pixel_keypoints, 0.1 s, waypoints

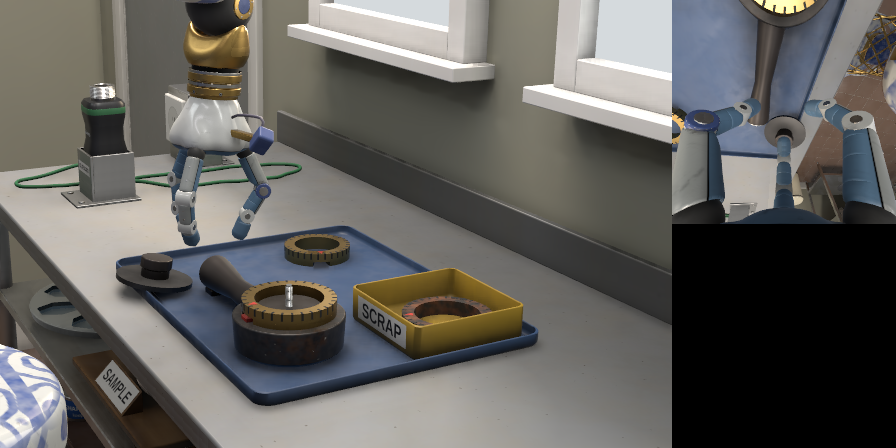R -148 3 1271, -9 97 23, -97 -3 -23, 56, tips 0 -38 146, 30 18 147, -30 17 147. Camera 481, 1 -96 -30

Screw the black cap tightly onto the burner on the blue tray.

R362342516381496515331494518t500505499i494496498m506497498
